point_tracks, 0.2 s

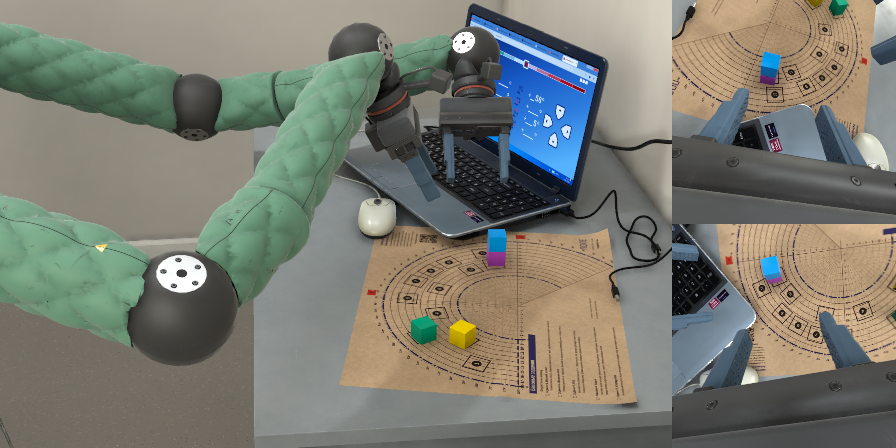R 133 -64 1501, 48 78 40, -2 46 -89, 70. L 216 -77 1606, -1 93 -36, -100 0 4, 70. Camera 788, -2 -89 -47
0: (389.8, 108.6, 1.453)
1: (426.5, 165.1, 1.541)
2: (429.9, 192.1, 1.461)
10: (473.4, 102.5, 1.650)
11: (447.0, 172.7, 1.608)
12: (506.0, 172.3, 1.605)

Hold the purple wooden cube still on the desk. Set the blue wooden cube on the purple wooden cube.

0: (390.1, 108.7, 1.454)
1: (426.6, 165.2, 1.541)
2: (430.1, 192.2, 1.462)
10: (469.6, 92.9, 1.653)
11: (441.7, 162.6, 1.611)
12: (503.3, 162.2, 1.607)
